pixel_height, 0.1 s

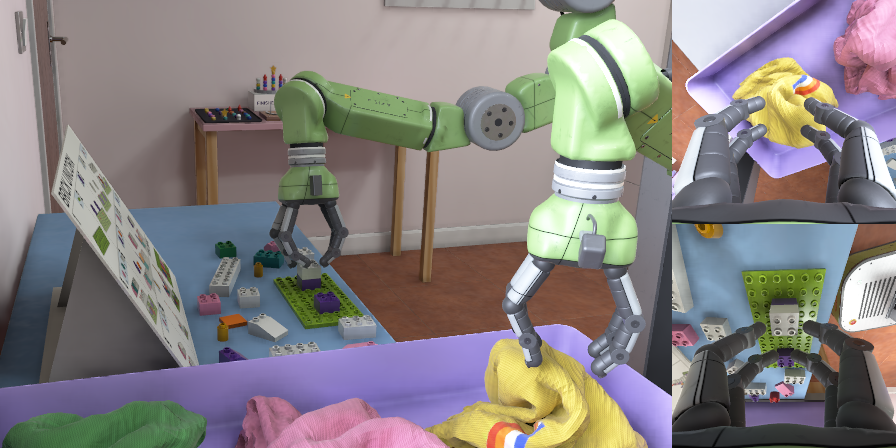R -29 401 1126, 7 97 -23, 95 1 31, 40, tips 18 -27 146, 18 29 147, -18 15 143, -18 -15 143. L 225 310 638, 0 100 0, -97 0 24, 42, tips 18 29 147, 18 -29 147, -18 -29 147, -18 29 147. Base. Camera 460, 1 29 96, 100 -3 0

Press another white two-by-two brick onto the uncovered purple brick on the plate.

R303250076503502501529t500484500i500516500m500525503r500474503 L566348150500500500499t500500500i500500500m500500500r500500500 B500500500
